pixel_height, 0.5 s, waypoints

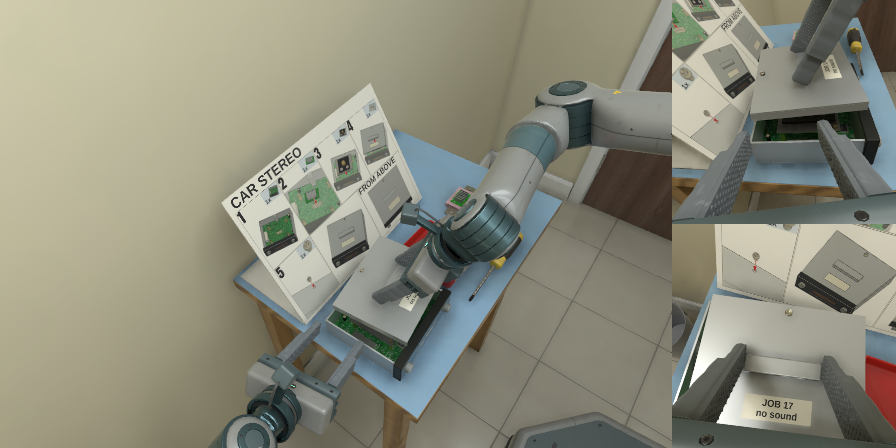R 54 708 457, -44 86 27, 53 0 85, 79. L -50 712 341, 41 47 78, 88 0 -47, 70. Base. Camera 815, -5 77 64, 100 7 0

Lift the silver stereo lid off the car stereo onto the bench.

R447207112500435500490 L335338103500500500500 B500500500
